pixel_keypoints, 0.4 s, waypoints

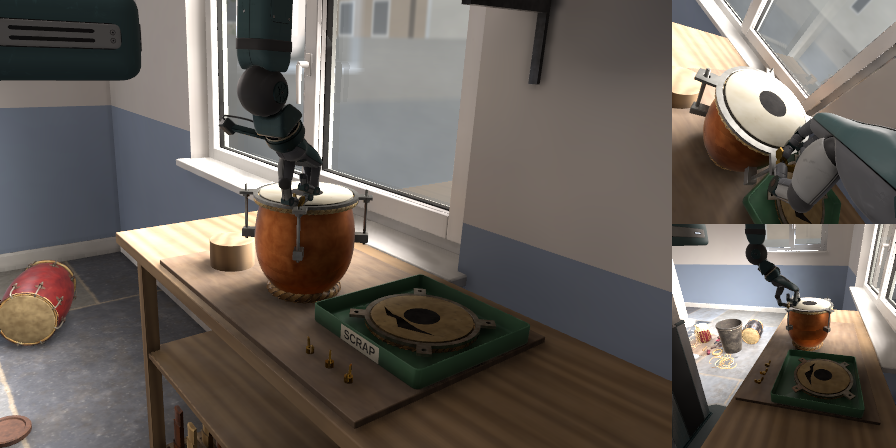R -64 -30 1013, -4 95 30, 59 -22 78, 2, tips 18 34 106, 19 57 109, 7 45 63. Camera 1274, 4 -95 -30

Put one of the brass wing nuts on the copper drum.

R464373500458476498468472502t500497501i500502500m500500500
